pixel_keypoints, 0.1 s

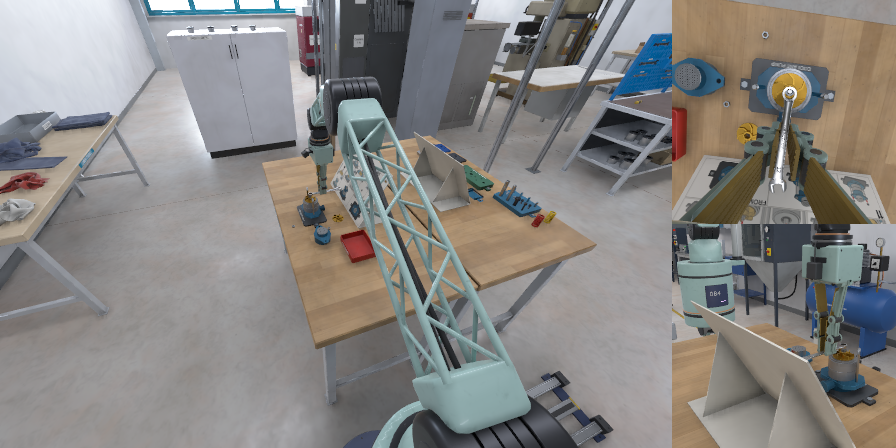R -67 -172 1265, 0 74 67, -33 -63 70, 12. Camera 858, 0 -75 -66

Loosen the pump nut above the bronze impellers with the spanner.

R483415501485449505484445496
